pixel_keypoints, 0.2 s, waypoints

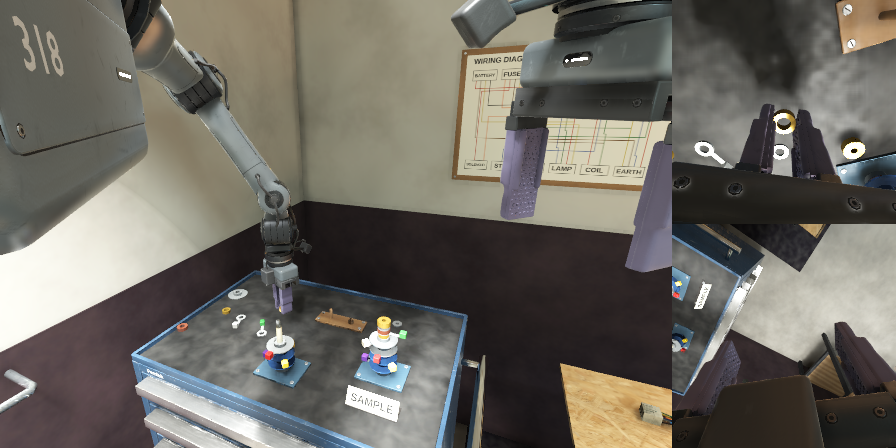R 173 -1 258, 2 94 33, 31 31 -90, 94. L -134 209 909, 3 94 33, 60 25 -76, 20. Base. Camera 542, -3 -94 -33

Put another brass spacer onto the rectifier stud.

R773221499 L441548438448619449443614433 B500500500
